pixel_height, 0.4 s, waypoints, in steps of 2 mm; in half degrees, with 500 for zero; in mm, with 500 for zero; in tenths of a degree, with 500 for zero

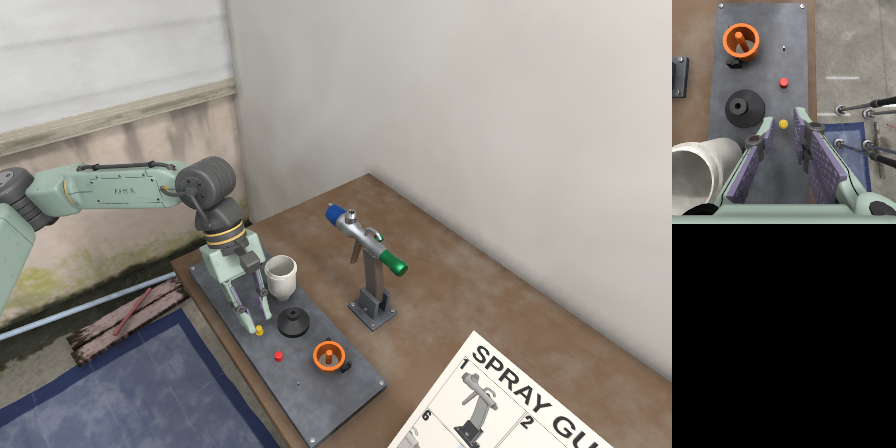R -114 577 398, 27 91 -33, -78 0 -63, 24. Base. Camera 1466, 3 67 74, 100 -5 0

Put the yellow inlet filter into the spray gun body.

R257322433500500500500 B500500500
